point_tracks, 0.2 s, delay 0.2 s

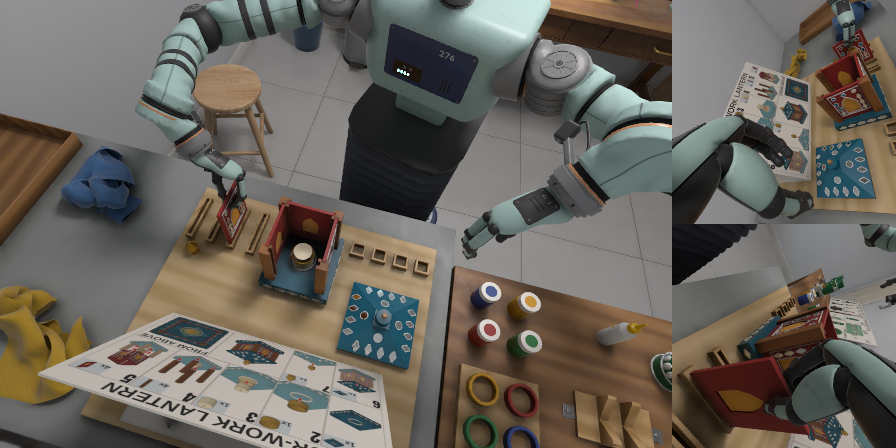R -210 -47 721, -13 76 64, 97 24 -9, 3, tips 13 31 105, 18 46 105, 3 47 106. L 211 24 510, -7 50 86, 94 -26 23, 39, tips 12 -14 105, 18 -65 106, 3 -65 106. Base. Camera 1543, 7 -50 -87
0: (224.8, 145.0, 0.644)
1: (223.5, 197.9, 0.722)
2: (234.4, 200.6, 0.720)
3: (0.013, 0.031, 0.105)
4: (0.018, 0.046, 0.105)
5: (0.003, 0.047, 0.106)
10: (531.2, 191.3, 0.407)
11: (502.6, 234.7, 0.517)
12: (467.3, 246.2, 0.504)
13: (0.012, -0.014, 0.105)
14: (0.018, -0.065, 0.106)
15: (0.003, -0.065, 0.106)
base: (0.000, 0.000, 0.000)

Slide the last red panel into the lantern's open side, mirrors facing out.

0: (222.0, 119.2, 0.589)
1: (218.3, 177.8, 0.668)
2: (227.6, 181.8, 0.664)
3: (0.013, 0.035, 0.103)
4: (0.018, 0.044, 0.104)
5: (0.003, 0.046, 0.105)
10: (531.4, 191.4, 0.407)
11: (502.7, 234.8, 0.517)
12: (467.3, 246.2, 0.504)
13: (0.012, -0.013, 0.105)
